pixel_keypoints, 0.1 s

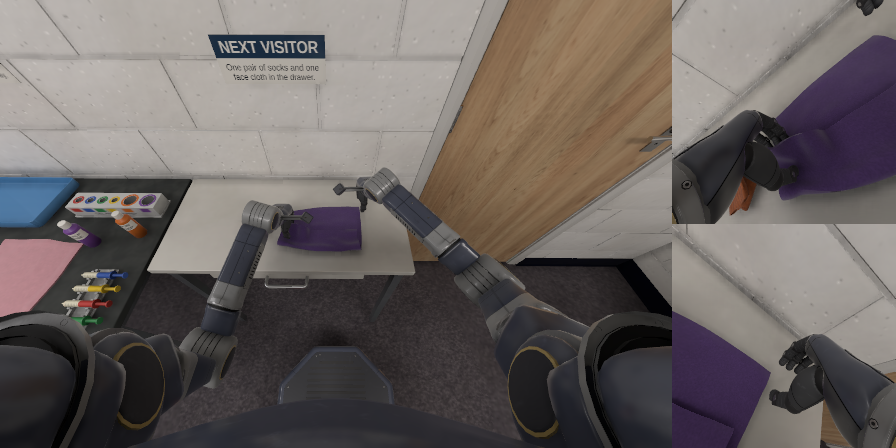R 88 -75 786, -1 54 84, -6 -84 54, 40, tips 15 19 125, 21 74 125, 4 75 125, -12 75 122, -28 76 110. L -158 16 765, 0 60 80, -1 80 -60, 40, tips 15 -19 124, 21 -73 125, 4 -75 125, -13 -70 122, -28 -72 109. Base. Head 0 55. Camera 1459, 0 -57 -82

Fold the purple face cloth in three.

R526430499523478499521457499t500500500i500500501l500500500 L443455479450502487453484479t500498500i500502500m500501500r500498500l500498500 B500500500
